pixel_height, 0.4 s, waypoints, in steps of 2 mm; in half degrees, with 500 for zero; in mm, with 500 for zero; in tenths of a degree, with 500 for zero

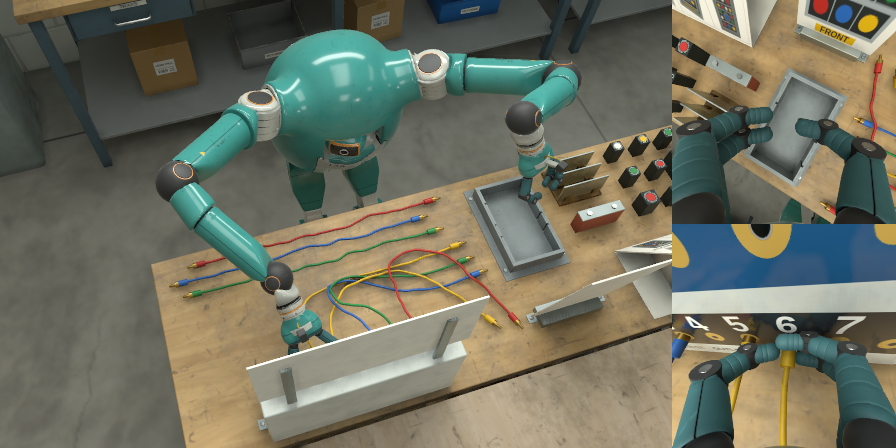R -25 1418 436, 42 58 -70, -89 12 -44, 5, tips 0 -13 128, 12 1 126, -12 18 132. L 492 1297 827, 40 89 -23, -72 15 -68, 22, tips 0 20 130, 12 -19 131, -12 -19 131. Base. Camera 2390, 0 87 50, 100 0 0

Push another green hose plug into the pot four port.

R313356495501508502514t500495500i500515504m500501499 L544192546500500500501t500500500i500499500m500499500 B500500500
